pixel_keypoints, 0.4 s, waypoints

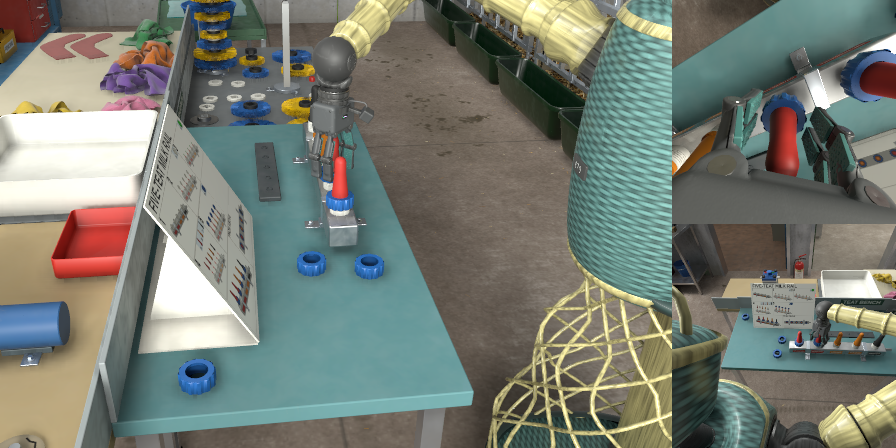R -7 -124 1430, -1 87 50, -57 41 -72, 64. Base. Camera 717, 2 -87 -50

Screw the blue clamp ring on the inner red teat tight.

R497333500495402500498422500
